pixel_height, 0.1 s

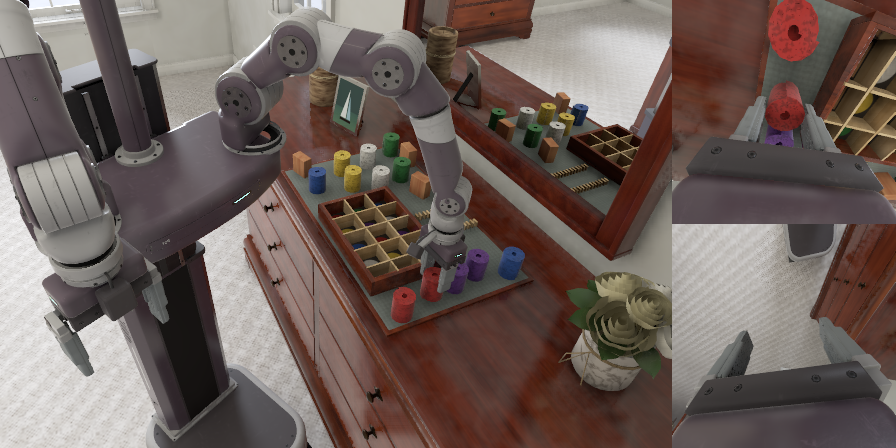R -256 516 380, 0 100 0, 65 0 76, 94. L 231 798 750, 0 100 0, -49 0 87, 50. Base. Camera 877, 1 65 76, 100 -2 0

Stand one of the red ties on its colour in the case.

R121334361500500500500 L436259127500498500492 B500500500
